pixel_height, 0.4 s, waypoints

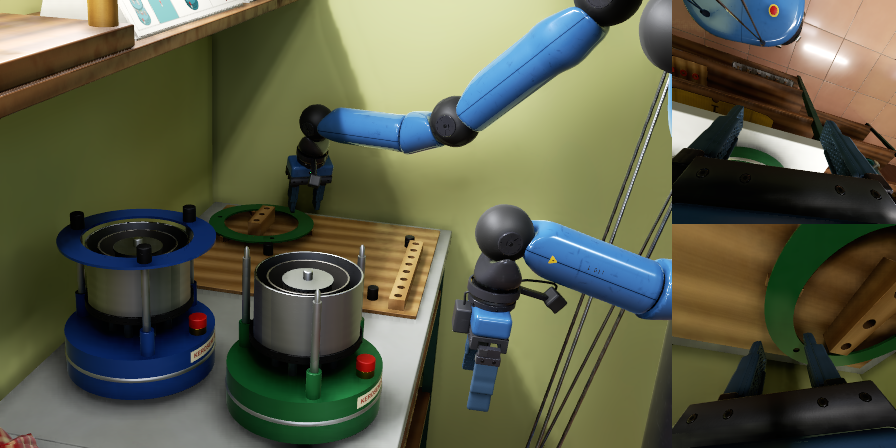R -41 657 1825, -10 94 32, -95 0 -31, 47. L 226 619 1022, -6 100 0, -8 0 -100, 94. Base. Camera 719, 2 36 93, 100 -5 0

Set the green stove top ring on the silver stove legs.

R303213036500499500500 L475380100
